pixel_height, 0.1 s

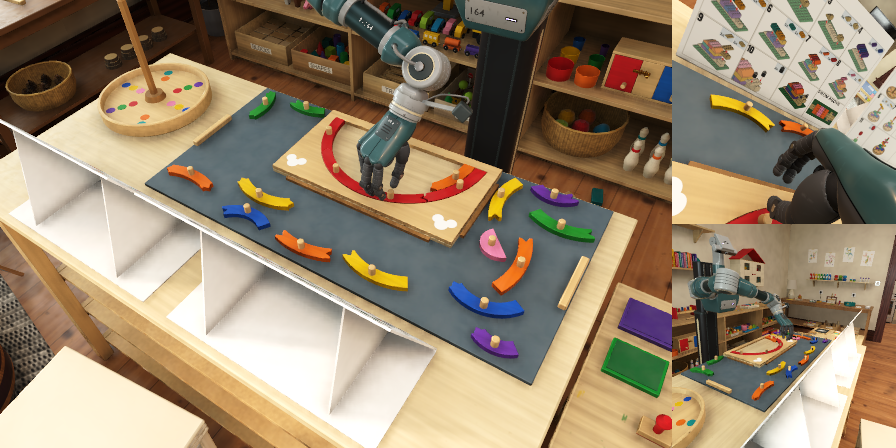R 52 697 741, 0 100 0, -77 0 -63, 21, tips 15 29 124, 24 65 126, 7 65 125, -10 40 66, -21 39 59. Base. Camera 780, -4 73 68, 100 6 0

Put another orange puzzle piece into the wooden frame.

R356198083499478499501t500500500i500500500m500500500r500500500l499500499 B500500500
